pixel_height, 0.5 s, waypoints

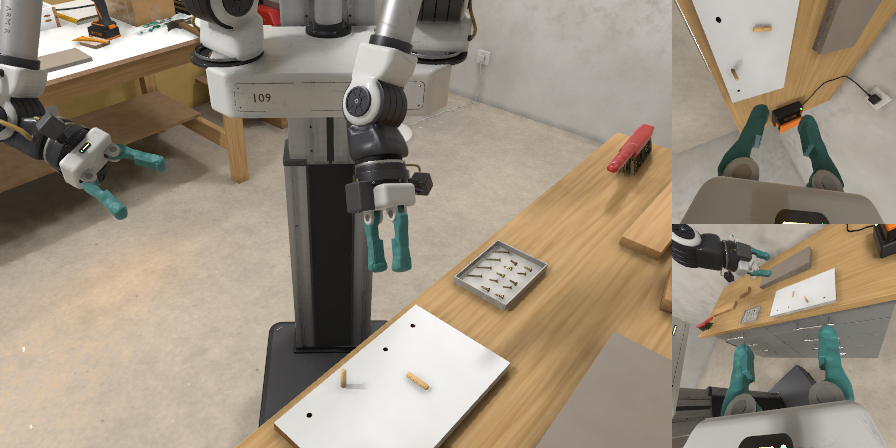R -266 399 628, 88 38 -30, -42 31 -85, 72. L 62 445 526, 8 78 -62, 51 -57 -64, 34. Camera 652, 0 59 80, 100 1 0

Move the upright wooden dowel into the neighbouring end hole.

R137185253500500500500 L357315125525451551500
